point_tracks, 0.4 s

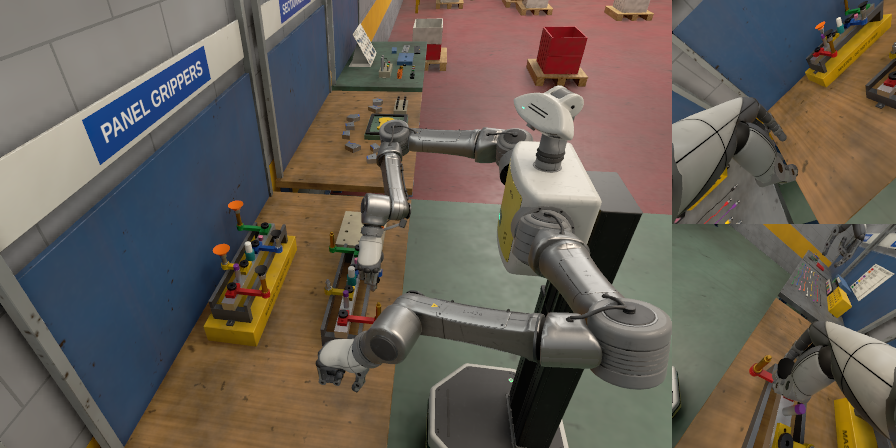R 114 180 1332, 5 81 59, -26 58 -77, 6, tips 16 35 134, 17 67 135, 7 49 68, -11 46 60. L 13 326 919, 5 81 58, 92 18 -34, 26, tips 14 -21 134, 16 -80 136, 7 -47 80, -11 -44 71. Base. Camera 1134, -5 -81 -58
0: (372.5, 252.0, 1.261)
1: (373.5, 279.6, 1.342)
2: (371.8, 285.6, 1.321)
3: (0.016, 0.035, 0.134)
4: (0.017, 0.067, 0.135)
5: (0.007, 0.049, 0.068)
6: (-0.011, 0.046, 0.060)
10: (338.9, 341.7, 0.849)
11: (351.9, 382.8, 0.911)
12: (331.3, 376.1, 0.927)
13: (0.014, -0.021, 0.134)
14: (0.016, -0.080, 0.136)
15: (0.007, -0.047, 0.080)
16: (-0.011, -0.044, 0.071)
base: (0.000, 0.000, 0.000)

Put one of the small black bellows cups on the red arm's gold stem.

0: (378.2, 266.0, 1.230)
1: (378.5, 294.3, 1.308)
2: (377.3, 299.1, 1.292)
3: (0.018, 0.055, 0.128)
4: (0.020, 0.048, 0.128)
5: (0.007, 0.048, 0.068)
6: (-0.011, 0.046, 0.061)
10: (338.9, 341.5, 0.849)
11: (351.9, 382.6, 0.912)
12: (331.3, 375.8, 0.927)
